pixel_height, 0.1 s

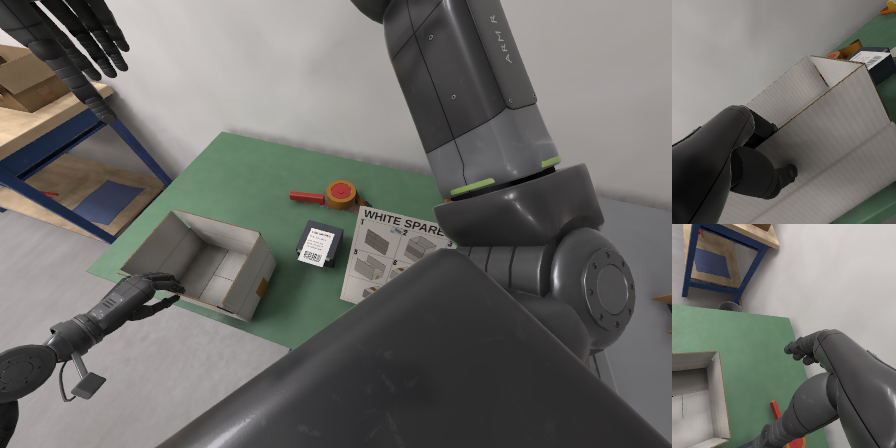R -276 133 276, 0 100 0, -55 0 83, 96, tips 15 -12 123, 21 106 124, 4 106 125, -13 107 122, -28 104 102. L -369 524 146, 19 92 34, -37 39 -84, 2, tips 15 -39 124, 21 -57 125, 3 -54 125, -12 -54 120, -27 -61 108. Base. Head -34 57. Camera 676, 0 84 55, 100 0 0

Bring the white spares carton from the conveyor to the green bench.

L175294152500500500505t500504500i500496500m500495500r500496499l500495500 B500500500
